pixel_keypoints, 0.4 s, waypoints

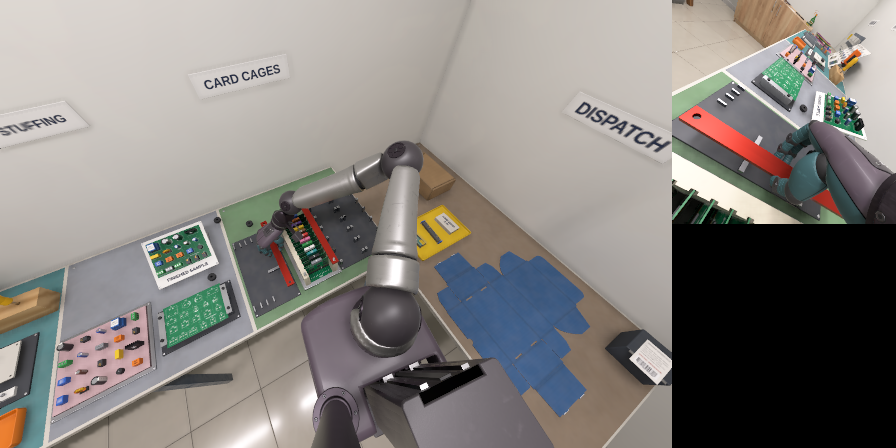R -233 102 842, 0 55 84, -88 40 -26, 20, tips 15 23 124, 24 57 126, 6 58 125, -10 40 61, -21 39 54. Base. Camera 823, 0 -55 -84

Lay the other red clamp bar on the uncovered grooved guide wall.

R439493435449520441443523445t502519495i498489496m499490495r500501497l500501498
